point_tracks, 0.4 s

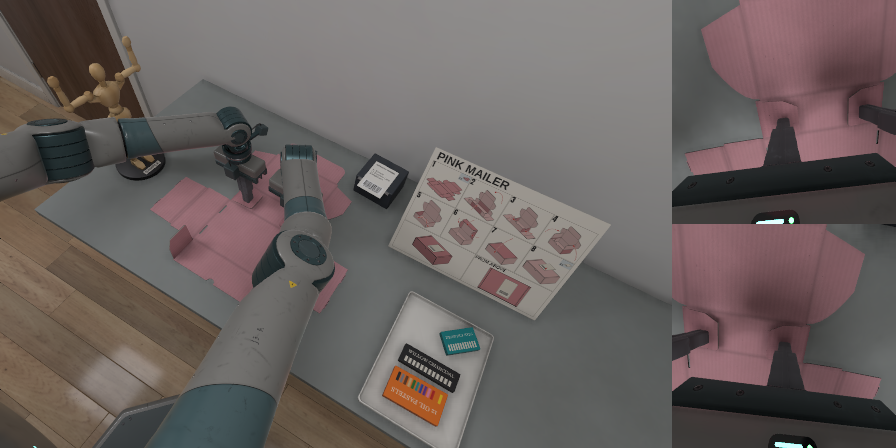R -119 -6 1060, -14 51 85, 85 50 -16, 0. L -250 -77 1090, -6 56 83, 86 44 -24, 0. Base. Camera 918, 10 -54 -84
0: (294.1, 196.0, 0.958)
1: (288.8, 219.0, 1.062)
2: (294.8, 222.6, 1.058)
10: (240.7, 167.1, 0.990)
11: (249.8, 197.4, 1.087)
12: (244.1, 194.4, 1.092)
base: (0.000, 0.000, 0.000)

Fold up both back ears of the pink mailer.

0: (291.0, 191.7, 0.902)
1: (288.5, 216.1, 1.007)
2: (294.9, 219.7, 1.004)
10: (230.8, 146.3, 0.960)
11: (239.7, 178.7, 1.059)
12: (233.8, 175.5, 1.063)
